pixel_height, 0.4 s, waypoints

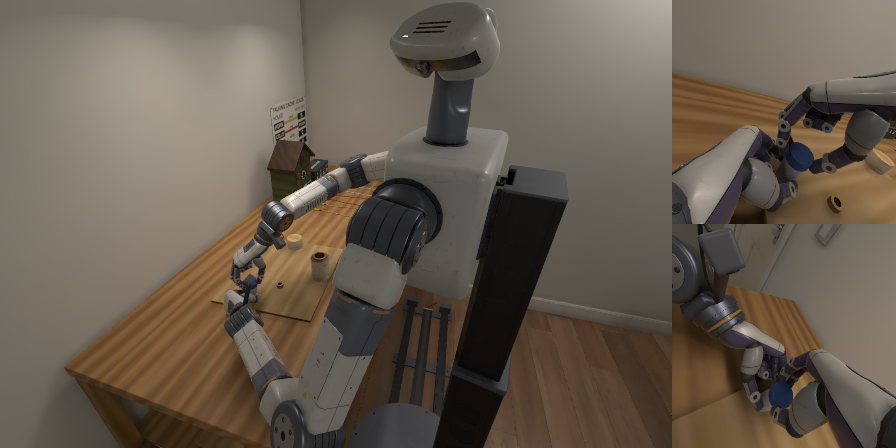R -264 633 759, 1 100 -1, -93 0 -36, 29, tips 14 26 123, 24 69 125, 6 70 125, -10 41 57, -22 41 52. L -268 676 754, 29 50 81, 94 -1 -33, 14, tips 16 -27 124, 15 -67 125, 7 -45 63, -10 -43 56, -22 -42 51. Base. Camera 711, -1 50 87, 100 1 0

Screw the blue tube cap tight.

R250282076501598500486t503526491i498487497m500487495r500500499l500501499 L250293037500500500486t502477493i503522493m500501501r500500500l500500500 B500500500
